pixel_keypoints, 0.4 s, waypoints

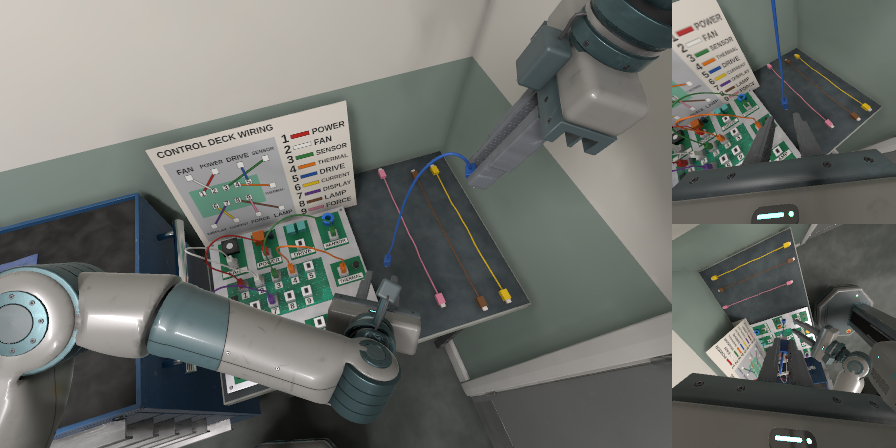R 171 -63 406, -20 44 88, -19 86 -47, 15. L 82 106 636, 20 -27 94, 97 18 -16, 35. Base. Camera 805, -5 -49 -87

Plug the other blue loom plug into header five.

R722300501643408492644428509 L543597561562561550534552550 B500500500
